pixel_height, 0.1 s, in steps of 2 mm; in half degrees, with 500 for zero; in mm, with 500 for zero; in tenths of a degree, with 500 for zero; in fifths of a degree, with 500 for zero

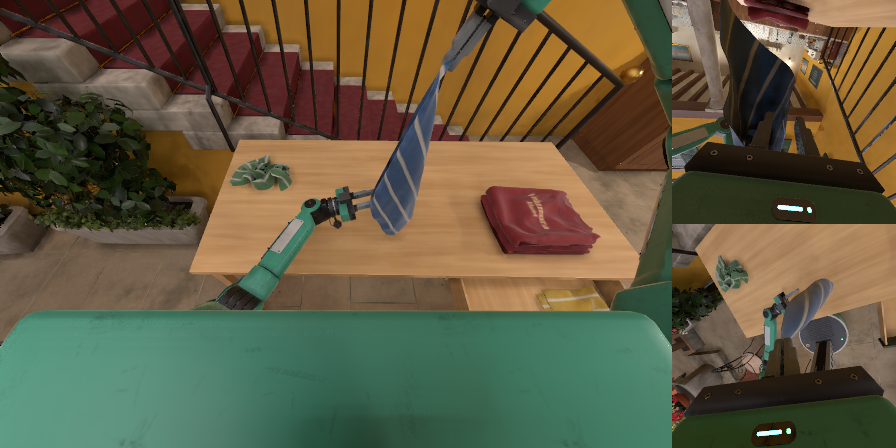R 197 174 444, -35 93 8, 91 35 -23, 2. L 124 584 478, 97 -18 16, -17 -1 99, 32. Base. Head 0 57. Camera 1607, 0 84 54, 100 0 0

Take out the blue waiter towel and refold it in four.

R450059716500500500503 L372196511500500500489 B500500500 E500500
